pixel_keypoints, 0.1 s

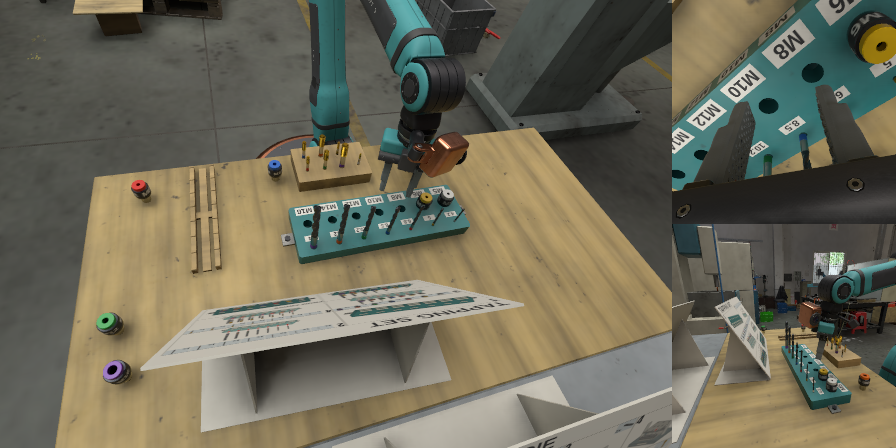R 129 -78 724, -13 67 73, 97 24 -5, 47. Camera 627, 11 -55 -83

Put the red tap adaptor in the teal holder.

R538366486510434486540444487
